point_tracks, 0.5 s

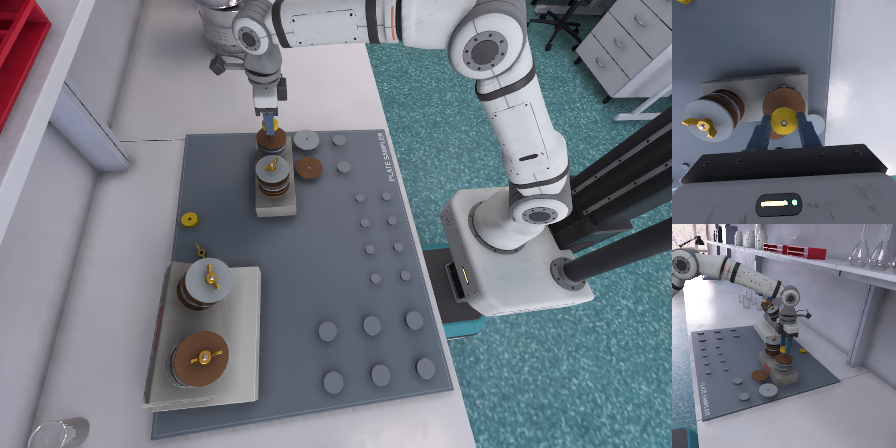R -160 -244 725, -10 45 89, -13 -89 43, 37. Base. Camera 710, 10 -45 -89
0: (263.1, 78.0, 0.619)
1: (268.9, 130.5, 0.713)
2: (268.2, 113.0, 0.738)
base: (0.000, 0.000, 0.000)

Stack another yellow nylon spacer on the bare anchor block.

0: (264.4, 92.1, 0.650)
1: (270.0, 142.7, 0.741)
2: (269.1, 121.6, 0.771)
